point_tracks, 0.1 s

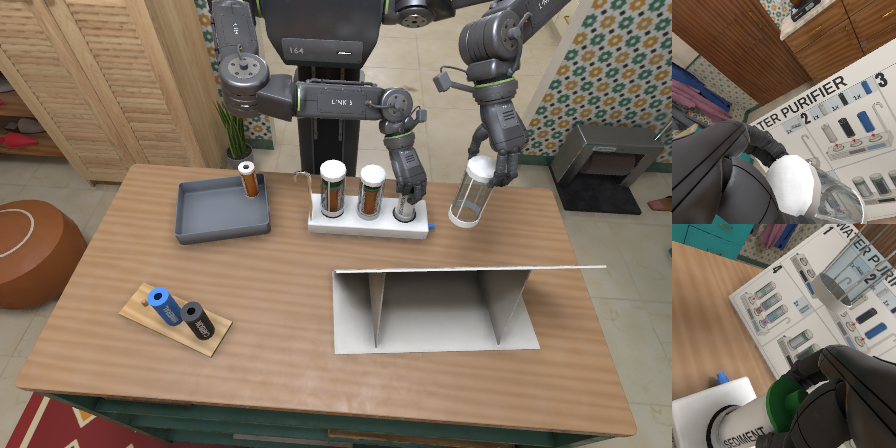R 165 -70 867, -2 59 80, 44 73 -53, 30, tips 13 14 104, 20 58 105, 6 56 106, -9 36 47, -18 35 43. L 254 -94 656, -2 59 80, -40 -74 54, 49, tips 13 -8 105, 20 -70 105, 5 -70 105, -8 -36 47, -18 -35 43. Base. Camera 775, 2 -59 -80
0: (417.8, 152.8, 0.771)
1: (401.7, 184.6, 0.880)
2: (413.6, 199.7, 0.854)
3: (0.013, 0.014, 0.104)
4: (0.020, 0.058, 0.105)
5: (0.006, 0.056, 0.106)
6: (-0.009, 0.036, 0.047)
7: (-0.018, 0.035, 0.043)
10: (510.1, 110.3, 0.559)
11: (471.1, 155.5, 0.675)
12: (495.8, 182.3, 0.637)
13: (0.013, -0.008, 0.105)
14: (0.020, -0.070, 0.105)
15: (0.005, -0.070, 0.105)
16: (-0.008, -0.036, 0.047)
17: (-0.018, -0.035, 0.043)
base: (0.000, 0.000, 0.000)

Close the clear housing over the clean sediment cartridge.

0: (417.7, 153.0, 0.771)
1: (403.3, 186.9, 0.877)
2: (411.7, 197.5, 0.858)
3: (0.014, 0.031, 0.101)
4: (0.019, 0.050, 0.103)
5: (0.005, 0.046, 0.102)
6: (-0.009, 0.035, 0.047)
7: (-0.018, 0.034, 0.043)
10: (510.2, 110.3, 0.559)
11: (473.6, 158.1, 0.670)
12: (493.1, 179.3, 0.641)
13: (0.015, -0.041, 0.097)
14: (0.019, -0.053, 0.103)
15: (0.005, -0.053, 0.101)
